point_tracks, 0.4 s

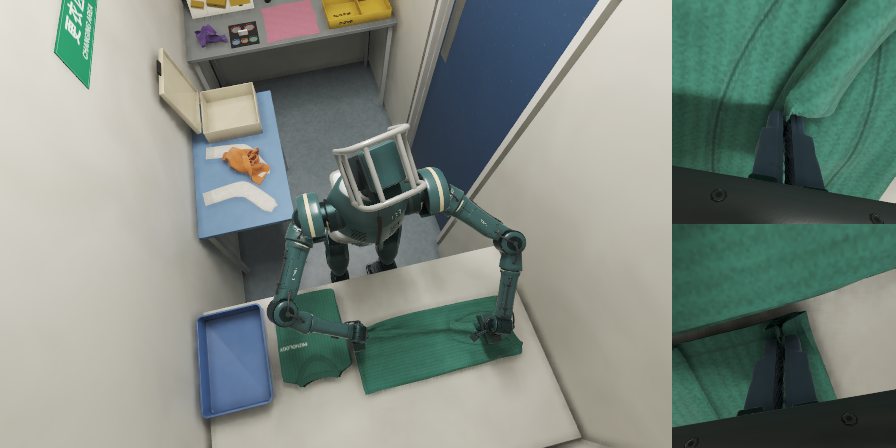R 84 476 1398, 3 40 92, -21 -90 39, 4. L 597 442 1390, 3 39 92, -22 -90 38, 4. Base. Camera 1505, -3 -40 -92
0: (355.9, 334.7, 1.288)
1: (355.8, 340.3, 1.393)
2: (354.5, 334.2, 1.402)
10: (490.5, 326.5, 1.280)
11: (477.8, 326.5, 1.395)
12: (480.1, 332.5, 1.386)
base: (0.000, 0.000, 0.000)

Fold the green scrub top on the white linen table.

0: (356.7, 337.2, 1.282)
1: (357.6, 347.7, 1.380)
2: (353.8, 331.3, 1.406)
10: (491.4, 328.8, 1.275)
11: (476.7, 323.6, 1.398)
12: (482.8, 339.9, 1.373)
